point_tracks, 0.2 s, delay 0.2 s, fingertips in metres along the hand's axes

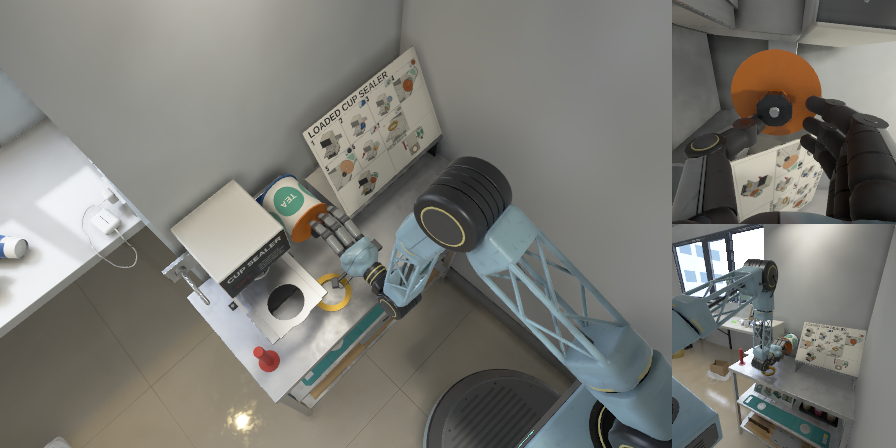R -27 4 1208, -66 -64 38, -10 -43 -90, 49, tips 0 -36 175, 30 36 178, 0 36 178, -30 36 178. Base. Camera 1281, -7 -45 -89
0: (355.3, 254.4, 1.162)
1: (326.5, 230.0, 1.239)
2: (323.5, 219.1, 1.177)
3 thumb: (0.000, -0.036, 0.175)
4 index: (0.030, 0.036, 0.178)
5 middle: (0.000, 0.036, 0.178)
6 ring: (-0.030, 0.036, 0.178)
base: (0.000, 0.000, 0.000)

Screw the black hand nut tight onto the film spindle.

0: (353.2, 259.6, 1.173)
1: (323.7, 235.3, 1.247)
2: (321.0, 225.3, 1.187)
3 thumb: (0.000, -0.035, 0.175)
